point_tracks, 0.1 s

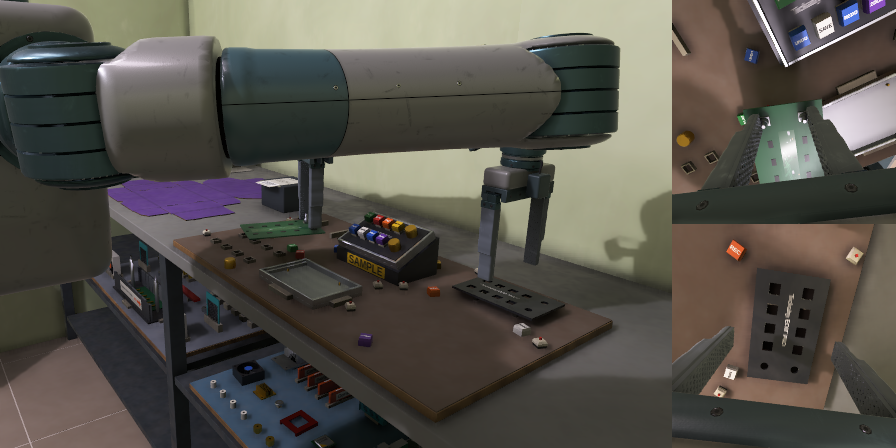R 290 67 915, -2 96 28, 79 -16 60, 116. L -52 -13 1090, -2 96 28, 35 27 -90, 54. Base. Camera 397, 3 -96 -28
0: (516.8, 193.0, 0.882)
1: (483.1, 271.6, 0.875)
2: (532.1, 255.4, 0.956)
10: (309.7, 156.4, 1.056)
11: (314.8, 221.5, 1.057)
12: (303.5, 211.6, 1.123)
base: (0.000, 0.000, 0.000)

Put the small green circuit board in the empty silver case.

0: (516.7, 193.2, 0.882)
1: (483.1, 271.9, 0.875)
2: (532.0, 255.5, 0.956)
10: (316.1, 163.8, 0.999)
11: (311.8, 231.9, 1.002)
12: (318.5, 222.3, 1.063)
